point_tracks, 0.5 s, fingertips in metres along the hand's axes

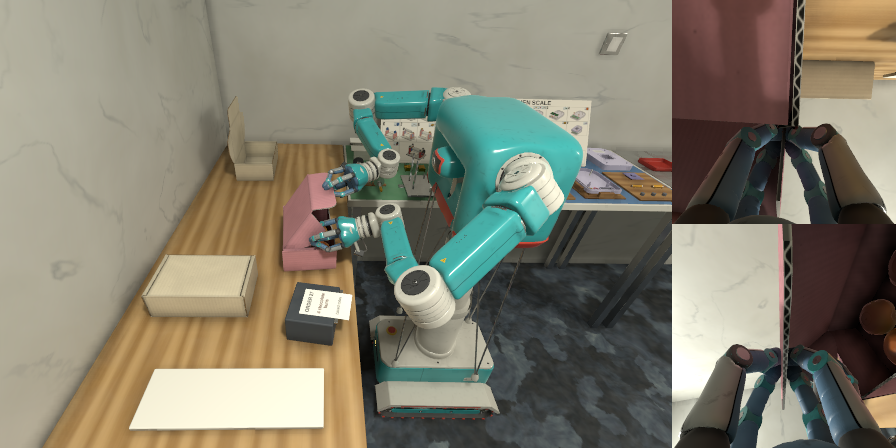R -26 -101 978, -87 39 -31, 44 89 -11, 1, tips 0 -9 121, 6 0 122, 0 6 122, -9 0 122. L -61 43 936, -96 25 16, 22 96 -15, 1, tips 0 7 122, 6 0 123, 0 -7 122, -8 0 122. Base. Camera 692, 3 -81 -59
0: (361.0, 173.3, 1.015)
1: (324.2, 184.5, 0.979)
2: (327.4, 190.9, 0.977)
3 thumb: (0.000, -0.009, 0.121)
4 index: (0.006, 0.000, 0.122)
5 middle: (0.000, 0.006, 0.122)
6 ring: (-0.009, 0.000, 0.122)
10: (355.0, 227.8, 0.917)
11: (313.7, 242.2, 0.934)
12: (312.0, 234.9, 0.937)
13 thumb: (0.000, 0.007, 0.122)
14 index: (0.006, 0.000, 0.123)
15 middle: (0.000, -0.007, 0.122)
16 ring: (-0.008, 0.000, 0.122)
base: (0.000, 0.000, 0.000)

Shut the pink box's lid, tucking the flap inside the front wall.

0: (359.9, 183.0, 1.033)
1: (323.6, 190.3, 0.989)
2: (326.0, 196.7, 0.987)
3 thumb: (0.000, 0.010, 0.107)
4 index: (-0.028, 0.001, 0.089)
5 middle: (0.000, -0.027, 0.090)
6 ring: (0.023, 0.001, 0.094)
10: (355.7, 226.7, 0.917)
11: (314.1, 240.4, 0.934)
12: (312.7, 233.3, 0.937)
13 thumb: (0.002, -0.016, 0.105)
14 index: (-0.030, 0.000, 0.090)
15 middle: (0.004, 0.027, 0.090)
16 ring: (0.024, 0.000, 0.094)
